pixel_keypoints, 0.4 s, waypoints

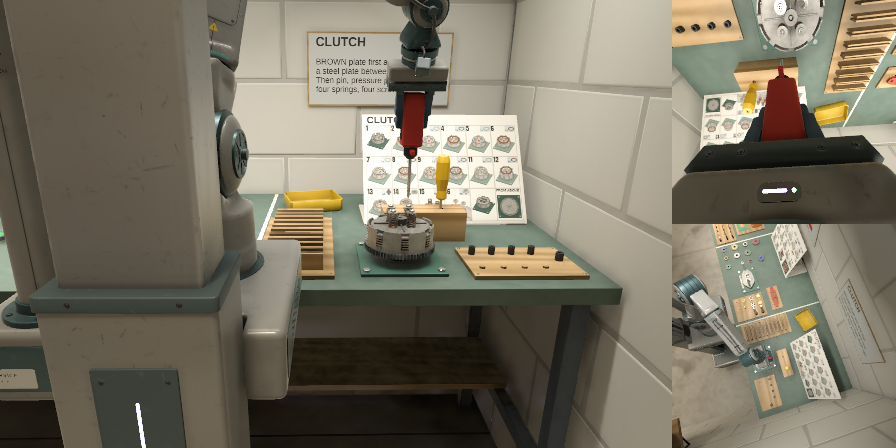R 155 -211 968, -1 79 62, -100 0 -2, 42. Base. Camera 1155, 1 -95 -31

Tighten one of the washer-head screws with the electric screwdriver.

R582249440589342444562342445 B500500500
